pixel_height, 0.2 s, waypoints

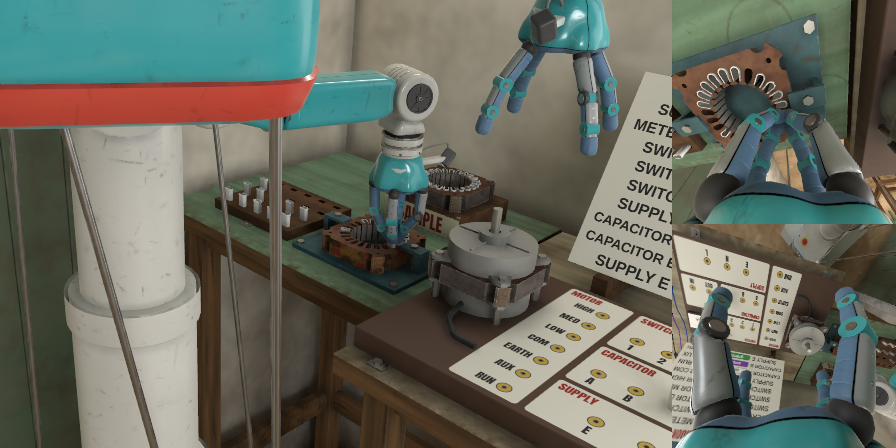R 230 212 779, 0 100 0, -28 0 96, 126, tips 0 -73 123, 72 0 123, 0 72 123, -72 0 123. L 114 474 1071, 1 100 1, 97 -1 -24, 0, tips 0 7 124, 6 0 124, 0 -6 124, -7 0 125. Base. Camera 534, 2 40 92, 100 -6 0

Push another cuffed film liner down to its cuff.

R549121322500500500500 L390243042499500501500t500494497i492500496m500508496r509500495 B500500500
